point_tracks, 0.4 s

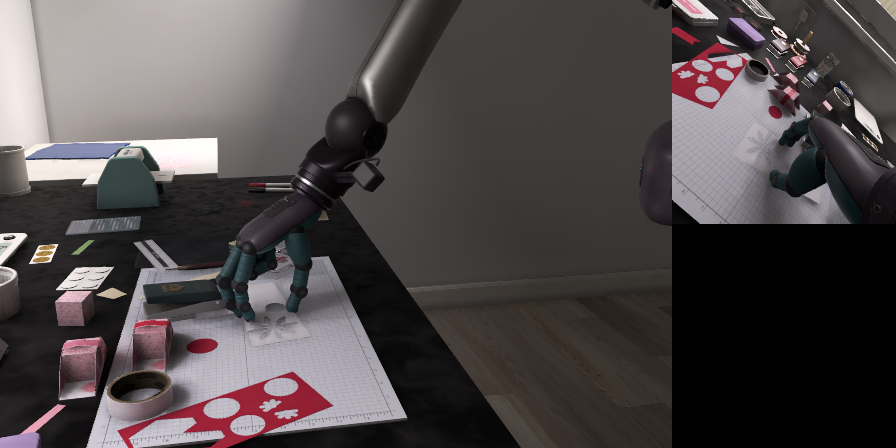R -77 98 777, -1 97 26, -93 9 -36, 44, tips 16 23 124, 23 78 125, 6 85 125, -10 43 57, -22 41 52. Camera 344, 0 -95 -30
0: (269.9, 207.9, 0.746)
1: (296.5, 300.2, 0.788)
2: (245.9, 307.0, 0.766)
3: (0.016, 0.023, 0.124)
4: (0.023, 0.078, 0.125)
5: (0.006, 0.085, 0.125)
6: (-0.010, 0.043, 0.057)
7: (-0.022, 0.041, 0.052)

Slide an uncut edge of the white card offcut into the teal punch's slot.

0: (269.5, 204.2, 0.745)
1: (305.1, 295.7, 0.791)
2: (235.9, 304.9, 0.760)
3: (0.015, 0.006, 0.124)
4: (0.024, 0.089, 0.125)
5: (0.006, 0.087, 0.125)
6: (-0.010, 0.040, 0.065)
7: (-0.021, 0.039, 0.058)
